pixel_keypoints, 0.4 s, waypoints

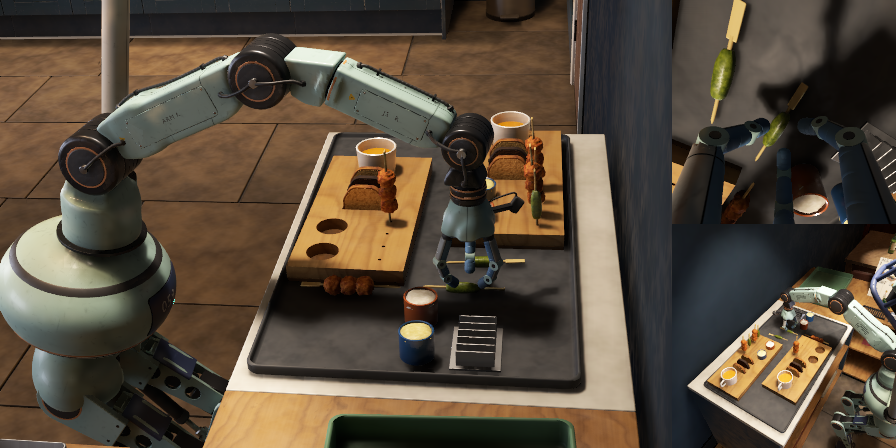R 226 87 1811, 7 86 50, -16 50 -85, 38, tips 0 -27 146, 23 13 147, -23 14 147. Base. Camera 1837, -7 -87 -50

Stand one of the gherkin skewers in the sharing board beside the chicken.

R630502507632577508630608506t500500500i500500501m500500500 B500500500
